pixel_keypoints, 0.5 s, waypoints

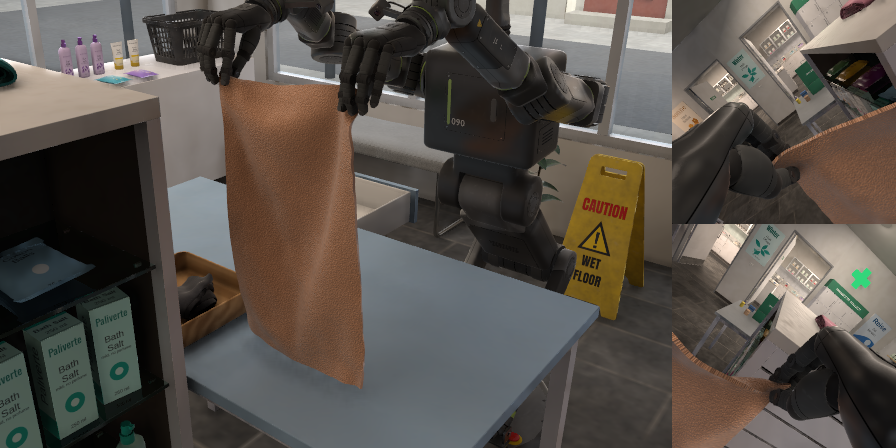R -178 -232 1147, -28 96 -2, -48 -16 -86, 0, tips 15 37 125, 23 50 126, 4 52 126, -12 47 121, -28 49 109. L 18 -166 1002, -35 94 3, 60 20 77, 0, tips 16 -34 125, 21 -51 126, 5 -47 125, -13 -47 122, -28 -49 110. Base. Camera 1557, 0 -91 -41

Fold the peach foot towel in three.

R425186526409294529402288529t503522492i497488495m501495497r500500500l500500500 L556211531532333533524327533t502479493i499512495m500505497l500500500 B500500500
